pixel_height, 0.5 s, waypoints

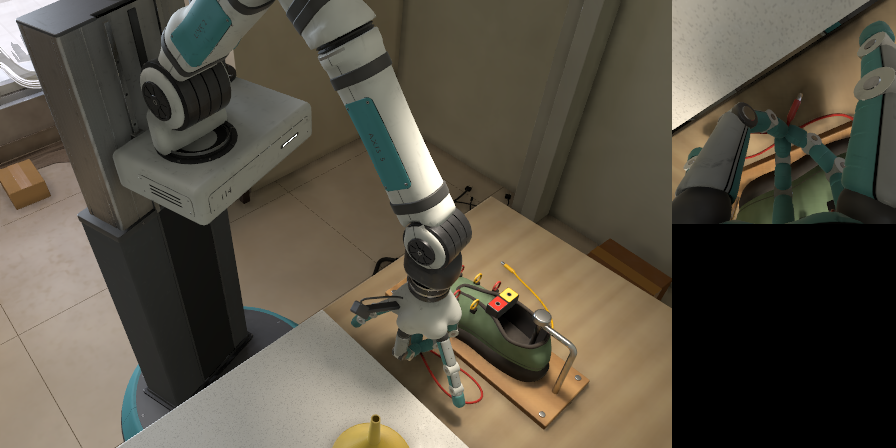R 134 788 543, 0 100 0, 70 0 71, 0, tips 0 -7 135, 102 -33 138, 7 4 136, -5 5 135, -102 -33 138. Base. Camera 825, 0 69 73, 100 0 0

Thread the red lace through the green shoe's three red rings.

R415315107500525500501t500505496i500500500m495498498r504497497l500500500 B499500500
